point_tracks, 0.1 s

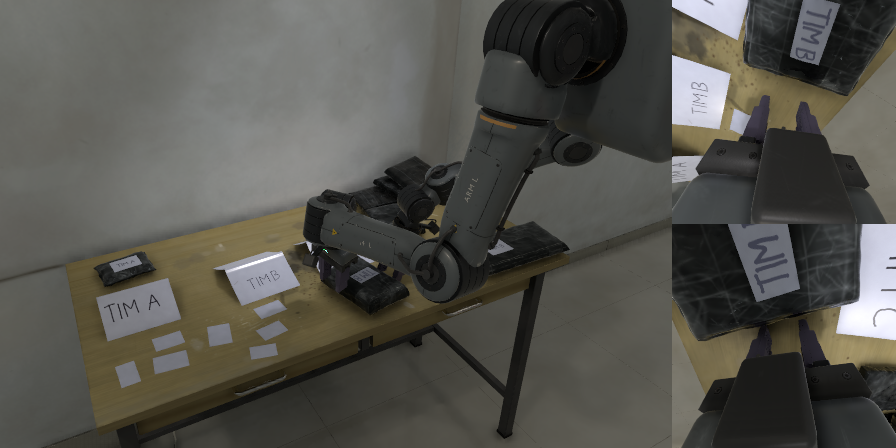R 133 123 1380, -24 82 52, -60 -55 58, 41. L -6 124 1251, -3 74 67, 70 49 -51, 40. Base. Camera 797, -1 -88 -48
0: (403.0, 233.2, 1.317)
1: (396.4, 279.6, 1.362)
2: (380.2, 265.0, 1.397)
10: (333.9, 239.8, 1.171)
11: (341.9, 285.4, 1.236)
12: (323.2, 271.0, 1.266)
base: (0.000, 0.000, 0.000)

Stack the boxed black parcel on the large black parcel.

0: (402.1, 233.5, 1.315)
1: (396.1, 279.7, 1.362)
2: (379.9, 265.0, 1.397)
10: (336.2, 248.4, 1.183)
11: (343.4, 293.1, 1.248)
12: (326.3, 277.6, 1.281)
